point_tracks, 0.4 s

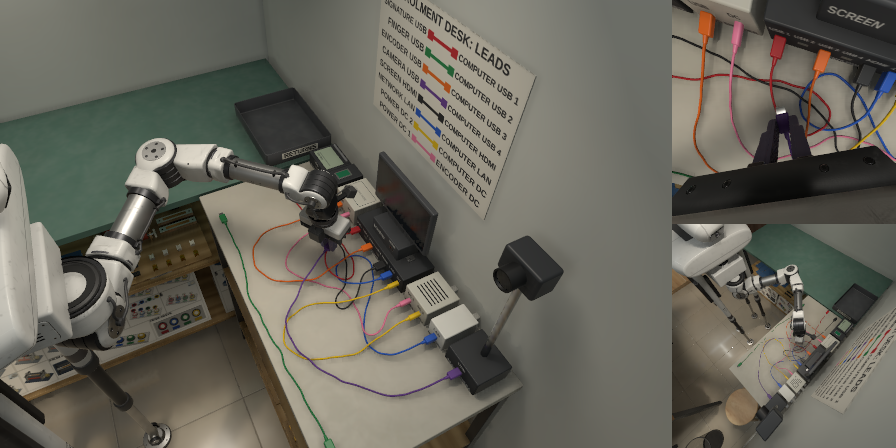R -18 48 1168, 8 54 84, 84 42 -35, 16. Base. Camera 976, 1 -66 -75
0: (322.8, 215.9, 1.067)
1: (321.8, 239.5, 1.174)
2: (333.8, 245.8, 1.161)
base: (0.000, 0.000, 0.000)

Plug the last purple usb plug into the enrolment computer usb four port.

0: (349.0, 220.5, 1.066)
1: (351.4, 245.9, 1.169)
2: (356.7, 250.9, 1.159)
